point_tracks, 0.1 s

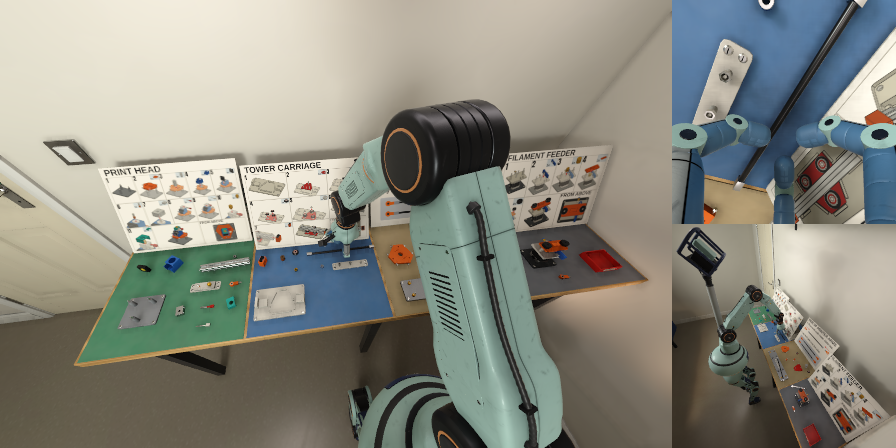R 27 75 802, -2 54 84, -14 -83 53, 25, tips 0 -21 133, 18 10 133, -18 11 133. Base. Head -8 50. Camera 696, 0 -64 -77
0: (344.3, 226.2, 0.701)
1: (343.5, 249.6, 0.790)
2: (341.5, 238.4, 0.814)
3: (0.000, -0.021, 0.133)
4: (0.018, 0.010, 0.133)
5: (-0.018, 0.011, 0.133)
base: (0.000, 0.000, 0.000)
head: (-0.138, 0.873)

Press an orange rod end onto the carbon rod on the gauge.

0: (358.9, 220.0, 0.662)
1: (355.9, 244.3, 0.754)
2: (353.1, 232.6, 0.776)
3: (0.000, -0.020, 0.133)
4: (0.018, 0.010, 0.132)
head: (-0.135, 0.874)
